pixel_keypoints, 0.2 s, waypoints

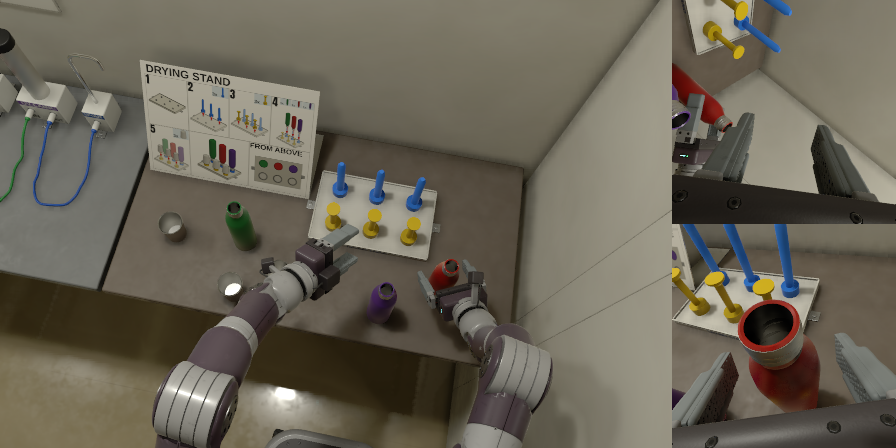R 238 108 1306, -23 -53 82, 97 -23 12, 94. L 25 41 1122, 66 -43 62, 1 -82 -58, 56. Base. Camera 2193, 2 -37 -93

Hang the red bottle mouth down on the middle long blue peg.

R624618515580575514627557514 L469576500 B500500500
